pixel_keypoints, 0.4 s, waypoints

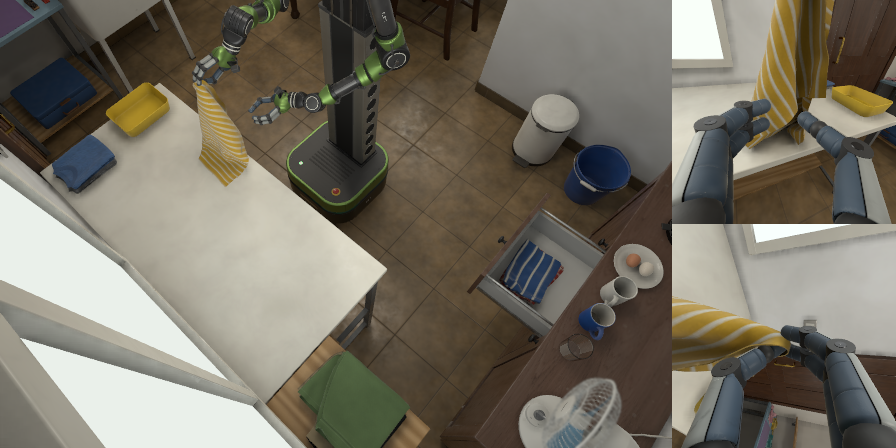R -456 -475 1522, -71 70 -4, -21 -26 -94, 0, tips 0 -4 141, 12 5 144, -12 6 144. L -309 -417 1738, -90 44 -8, -42 -80 43, 30, tips 0 24 145, 12 -23 147, -12 -23 147. Base. Camera 1827, -3 -42 -91

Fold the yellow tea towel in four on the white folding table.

R389250500365289500362284500t500516491i500488494m500487493 L430298502399311504405326507t500499500i500500500m500500500 B500500500
